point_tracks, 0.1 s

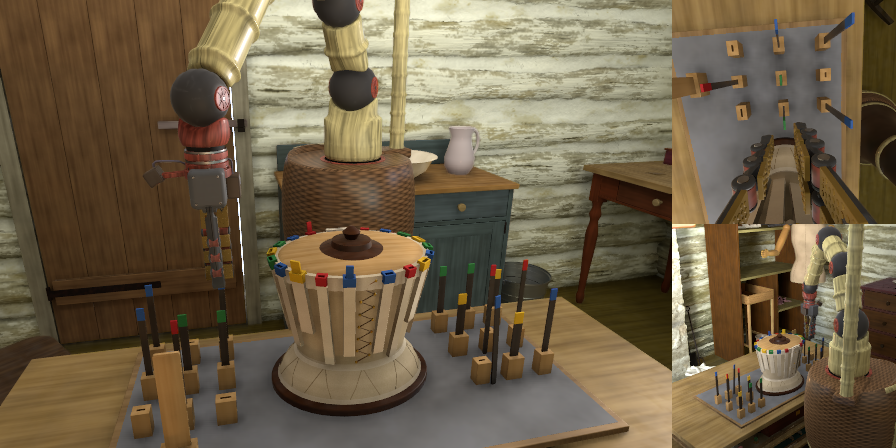R -194 79 759, 1 95 33, -18 -32 93, 22. Base. Camera 551, 0 -95 -32
0: (210.2, 201.0, 0.720)
1: (216.8, 276.3, 0.740)
2: (218.2, 265.6, 0.779)
base: (0.000, 0.000, 0.000)

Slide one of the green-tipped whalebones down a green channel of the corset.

0: (211.0, 212.6, 0.729)
1: (217.3, 286.8, 0.748)
2: (217.8, 275.9, 0.787)
